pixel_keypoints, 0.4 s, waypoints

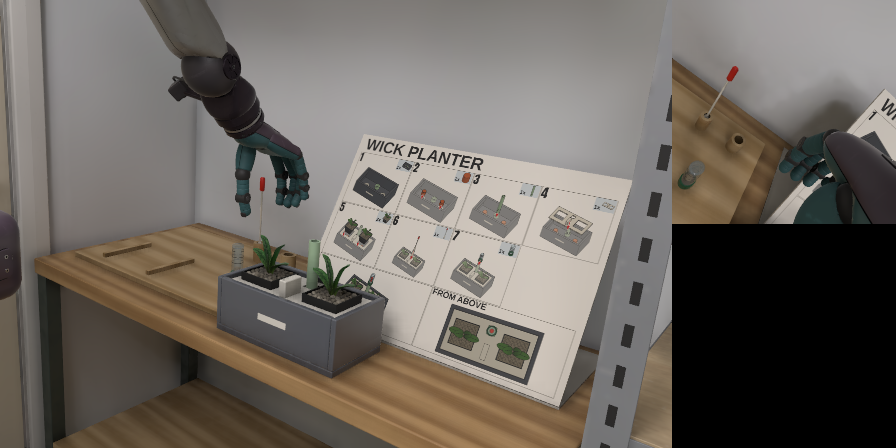R -108 -33 1029, -3 96 29, 63 -21 75, 64, tips 15 7 124, 21 86 125, 4 86 125, -12 87 122, -28 89 109. Base. Camera 410, 7 -96 -26

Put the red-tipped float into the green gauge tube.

R418295640407405647440391632t500501500i500500500m500500500r500500500l500501499 B500500500
